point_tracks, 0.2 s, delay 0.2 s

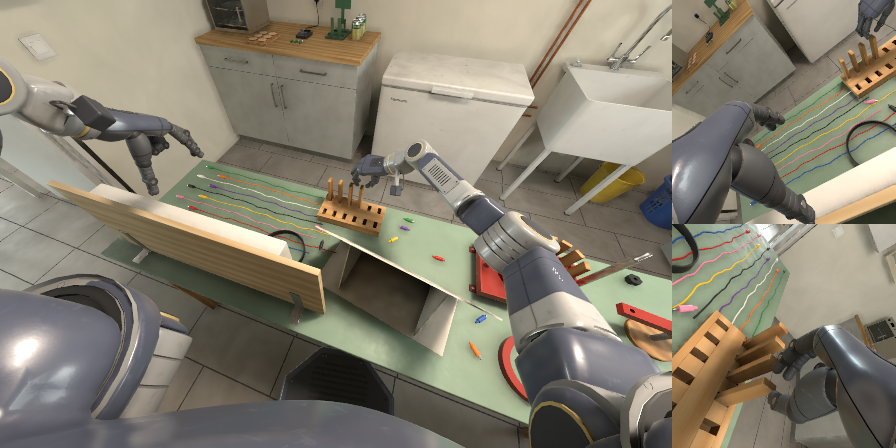R 94 -142 784, -9 31 95, -93 -37 3, 20, tips 15 29 125, 24 64 126, 6 64 126, -10 40 66, -21 39 60. L -319 -109 445, 0 59 81, -33 77 -55, 96, tips 15 12 123, 23 -106 124, 6 -106 125, -10 -40 66, -21 -39 60. Base. Camera 1470, 0 -58 -81
0: (370.4, 163.0, 0.670)
1: (367.3, 184.4, 0.783)
2: (356.7, 180.2, 0.784)
3: (0.015, 0.029, 0.125)
4: (0.024, 0.064, 0.126)
5: (0.006, 0.064, 0.126)
6: (-0.010, 0.040, 0.066)
7: (-0.021, 0.039, 0.060)
10: (130.1, 107.3, 0.348)
11: (152.2, 187.8, 0.413)
12: (194.5, 150.8, 0.478)
13: (0.015, 0.012, 0.123)
14: (0.023, -0.106, 0.124)
15: (0.006, -0.106, 0.125)
16: (-0.010, -0.040, 0.066)
17: (-0.021, -0.039, 0.060)
base: (0.000, 0.000, 0.000)

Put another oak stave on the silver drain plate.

0: (369.7, 169.6, 0.688)
1: (365.5, 188.8, 0.801)
2: (357.7, 185.7, 0.802)
3: (0.015, 0.035, 0.125)
4: (0.024, 0.058, 0.126)
5: (0.006, 0.058, 0.126)
10: (130.2, 107.3, 0.348)
11: (152.1, 187.8, 0.413)
12: (194.5, 150.8, 0.478)
